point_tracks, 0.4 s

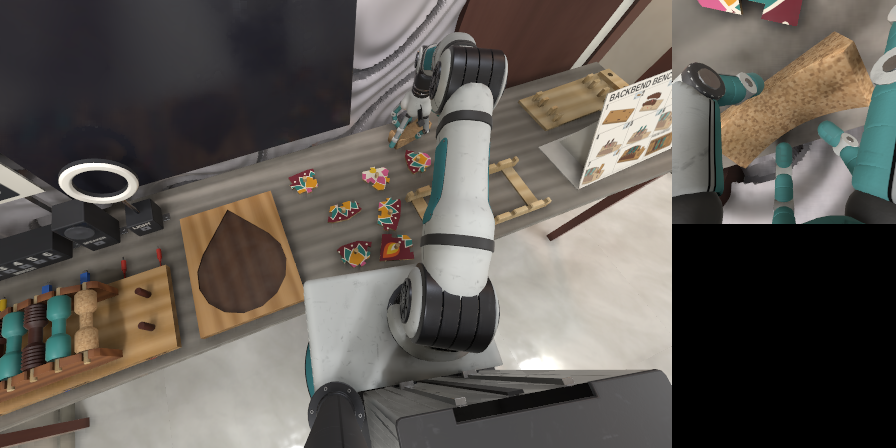R 259 -337 1053, 0 44 90, -54 -76 37, 68, tips 0 -41 147, 111 -36 131, 25 34 146, -25 34 146, -112 -37 129. Base. Camera 844, 0 -43 -90
0: (417.7, 98.6, 0.945)
1: (417.3, 134.6, 1.037)
2: (401.5, 118.5, 1.069)
3: (0.000, -0.041, 0.147)
4: (0.111, -0.036, 0.131)
5: (0.025, 0.034, 0.146)
6: (-0.025, 0.034, 0.146)
7: (-0.112, -0.037, 0.129)
base: (0.000, 0.000, 0.000)

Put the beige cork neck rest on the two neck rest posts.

0: (416.1, 103.9, 0.963)
1: (414.5, 137.4, 1.057)
2: (401.5, 124.0, 1.084)
3: (0.000, -0.033, 0.147)
4: (0.113, -0.037, 0.129)
5: (0.022, 0.031, 0.146)
6: (-0.020, 0.027, 0.146)
7: (-0.113, -0.037, 0.129)
